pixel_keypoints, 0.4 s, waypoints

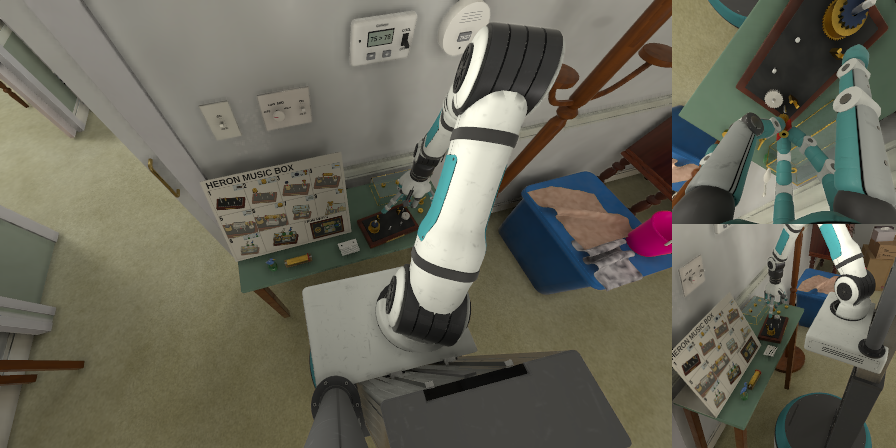R 266 -87 961, 0 46 89, -15 -88 46, 7, tips 0 -11 146, 97 -31 142, 7 9 146, -7 10 147, -91 -30 145. Camera 915, 0 -47 -88

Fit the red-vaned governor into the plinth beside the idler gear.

R578436508570468510568462504t500505497i504499497m497497498r503496498l500500500
